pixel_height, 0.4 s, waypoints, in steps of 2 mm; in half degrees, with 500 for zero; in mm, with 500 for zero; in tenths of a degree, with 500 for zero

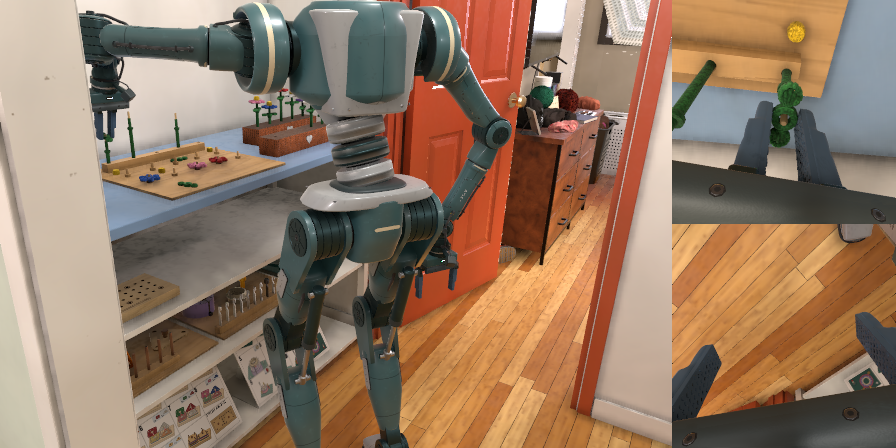R 310 781 1502, 0 100 1, -89 0 -45, 110. L -609 310 1467, -18 97 15, -67 -1 -74, 20. Base. Camera 1283, 0 36 93, 100 -1 0

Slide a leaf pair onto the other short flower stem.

R434289251 L104137481494500493480 B500500500
